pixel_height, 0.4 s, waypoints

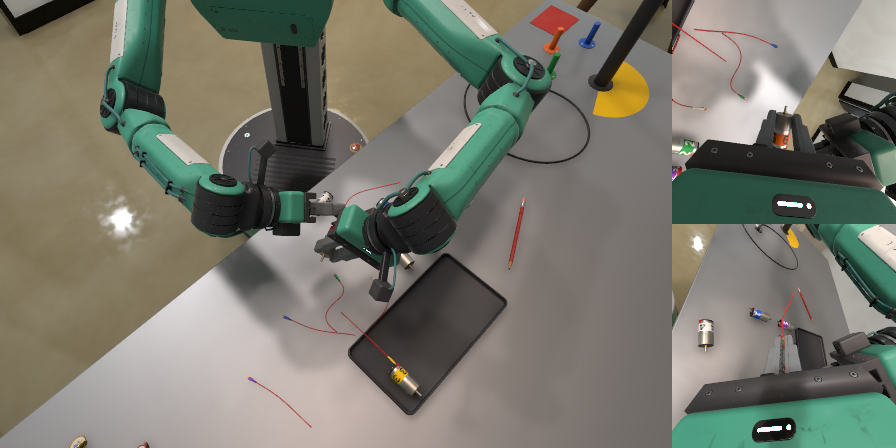R -1 671 422, 83 49 27, 56 -71 -44, 4. L -13 691 353, -61 77 18, -74 -64 22, 24. Camera 814, 0 86 51, 100 0 0

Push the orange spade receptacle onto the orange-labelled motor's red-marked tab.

R334210144498500500496 L328250123500500500476
